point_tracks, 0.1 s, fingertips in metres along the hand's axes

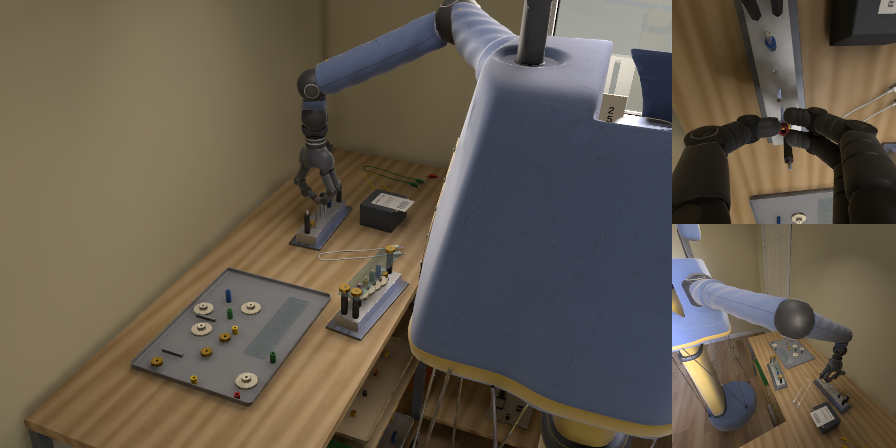R -55 -72 2143, 2 87 49, 84 26 -49, 4, tips 0 -16 159, 15 9 159, -15 13 161. Base. Camera 1127, 1 -87 -50
0: (315.3, 162.2, 2.084)
1: (313.4, 197.8, 2.149)
2: (320.0, 199.8, 2.138)
3 thumb: (0.000, -0.016, 0.159)
4 index: (0.015, 0.009, 0.159)
5 middle: (-0.015, 0.013, 0.161)
base: (0.000, 0.000, 0.000)

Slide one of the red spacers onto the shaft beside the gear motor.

0: (313.8, 164.2, 2.086)
1: (313.5, 199.9, 2.151)
2: (319.0, 201.4, 2.141)
3 thumb: (0.000, -0.013, 0.158)
4 index: (0.015, 0.008, 0.159)
5 middle: (-0.015, 0.010, 0.159)
base: (0.000, 0.000, -0.001)
